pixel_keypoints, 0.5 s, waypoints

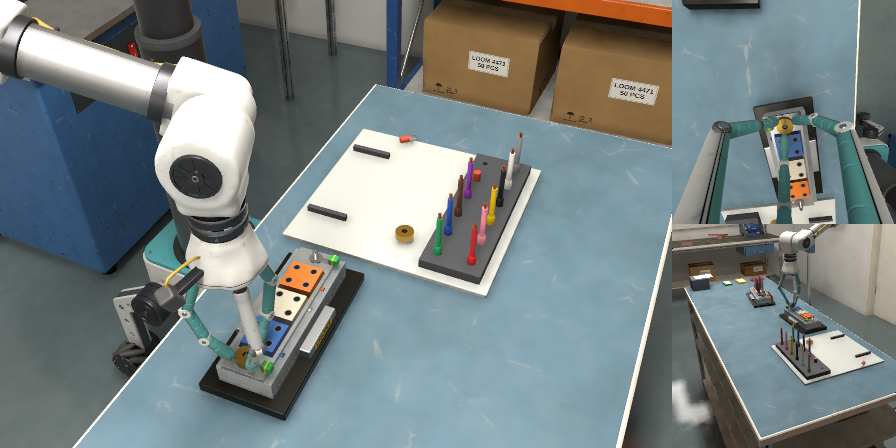R -106 151 854, 4 74 67, -43 -59 68, 24, tips 0 -16 200, 17 10 200, -17 10 200. Base. Camera 754, -5 -74 -67

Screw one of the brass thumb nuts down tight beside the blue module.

R396585500404697511416681489t500508497i486493495m512492495 B500500500
